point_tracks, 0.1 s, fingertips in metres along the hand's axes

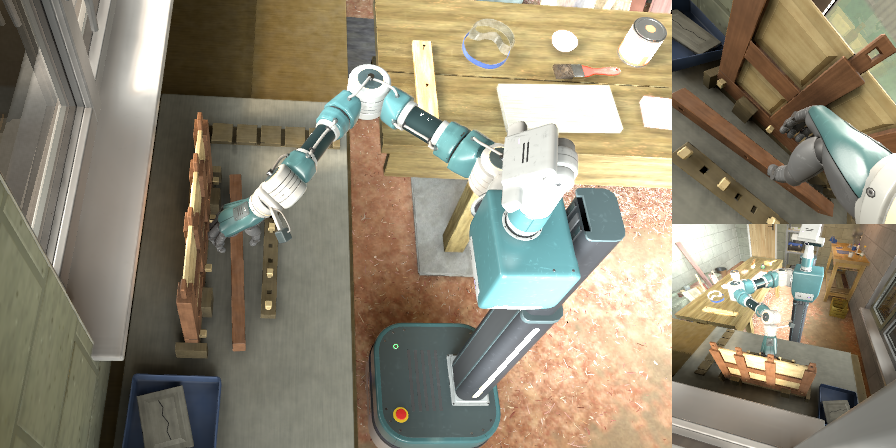R -224 45 1632, -10 49 87, -97 14 -19, 54, tips 15 12 124, 21 81 126, 4 82 126, -13 82 122, -27 83 109. Base. Camera 1615, 10 -49 -86
0: (235.1, 216.3, 1.528)
1: (252.6, 240.5, 1.638)
2: (219.9, 245.1, 1.625)
3 thumb: (0.015, 0.012, 0.124)
4 index: (0.021, 0.081, 0.126)
5 middle: (0.004, 0.082, 0.126)
6 ring: (-0.013, 0.082, 0.122)
7 little: (-0.027, 0.083, 0.109)
base: (0.000, 0.000, 0.000)

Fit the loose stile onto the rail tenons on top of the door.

0: (235.7, 219.0, 1.572)
1: (252.7, 242.2, 1.683)
2: (220.8, 246.7, 1.669)
4 index: (0.021, 0.082, 0.126)
7 little: (-0.028, 0.084, 0.109)
